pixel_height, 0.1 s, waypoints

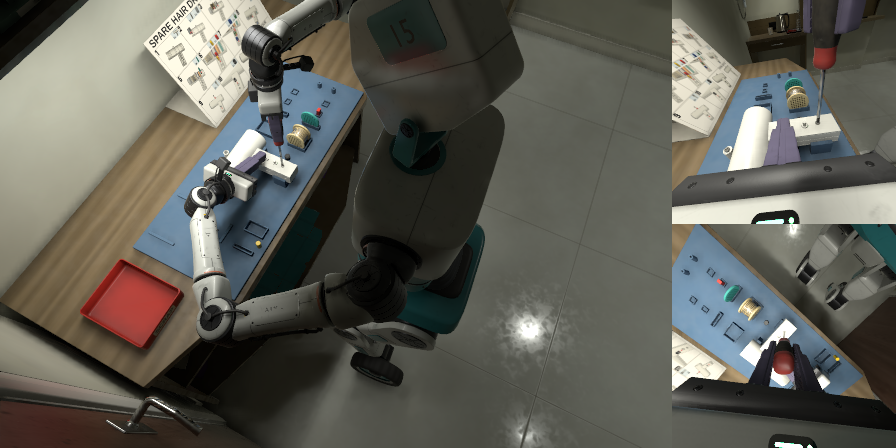R -144 869 675, -1 100 0, 11 0 -99, 29. L -207 1007 693, 41 44 80, 89 0 -46, 0. Base. Camera 1091, 0 90 44, 100 0 0

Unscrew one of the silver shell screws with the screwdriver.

R276129226500500500471 L260157082499500501500 B500500500
